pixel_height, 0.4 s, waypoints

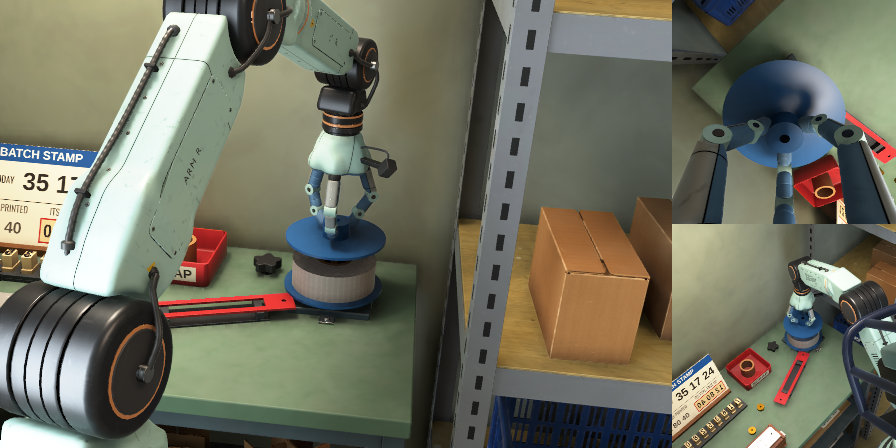R 30 528 1166, 0 100 -1, -95 0 -31, 33, tips 0 -24 146, 22 13 146, -20 12 146. Base. Camera 659, 2 41 91, 100 -5 0

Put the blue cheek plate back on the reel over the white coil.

R334241098500500500485t500531482i463476472m536476471 B500500500
